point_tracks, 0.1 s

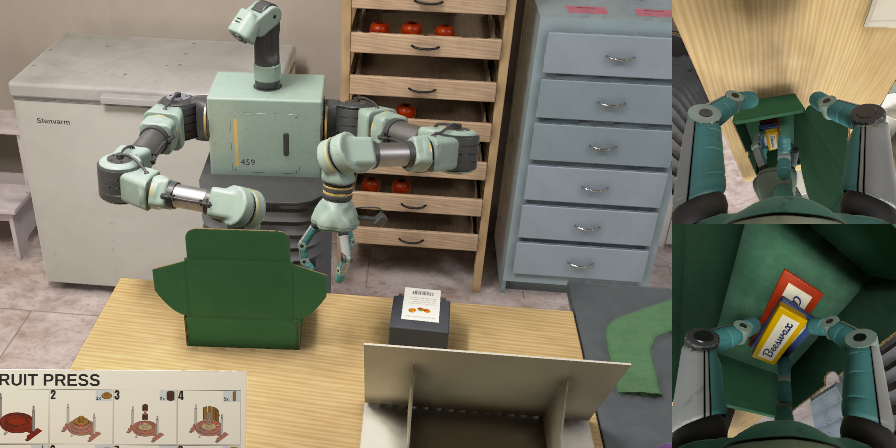R -190 170 1831, -2 86 51, 4 -51 86, 59, tips 0 -38 146, 32 19 146, -32 19 146. L -10 91 1748, -8 94 32, 43 32 -84, 66, tips 0 41 146, 35 -20 147, -35 -20 146. Base. Camera 1938, 2 -86 -51
0: (243.3, 255.6, 1.770)
1: (242.9, 314.2, 1.798)
2: (247.8, 292.3, 1.865)
3: (0.000, -0.038, 0.146)
4: (0.032, 0.019, 0.146)
5: (-0.032, 0.019, 0.146)
10: (334.9, 211.5, 1.710)
11: (339.1, 275.5, 1.712)
12: (321.2, 260.1, 1.784)
13: (0.000, 0.041, 0.146)
14: (0.035, -0.020, 0.147)
15: (-0.035, -0.020, 0.146)
base: (0.000, 0.000, 0.000)

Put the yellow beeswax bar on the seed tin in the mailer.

0: (241.6, 246.9, 1.762)
1: (241.0, 306.9, 1.785)
2: (246.3, 284.4, 1.858)
3: (0.000, -0.039, 0.146)
4: (0.036, 0.020, 0.147)
5: (-0.036, 0.020, 0.147)
10: (334.9, 211.6, 1.710)
11: (339.2, 275.7, 1.712)
12: (321.3, 260.2, 1.784)
13: (0.000, 0.040, 0.146)
